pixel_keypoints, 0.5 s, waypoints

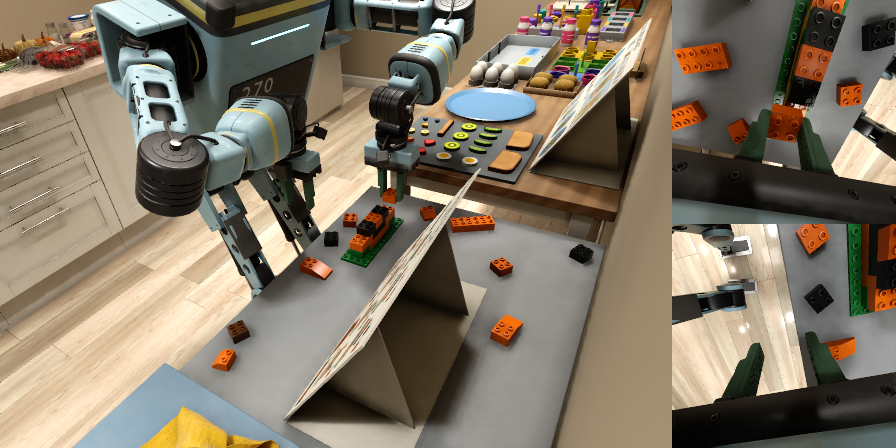R -82 -52 1013, 9 81 58, 85 24 -47, 48. L 127 -70 1037, 7 81 58, -86 -25 45, 31. Base. Camera 652, -8 -81 -58

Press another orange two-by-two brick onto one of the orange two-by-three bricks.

R455392501451459501475469501 L547383511544452504551455517
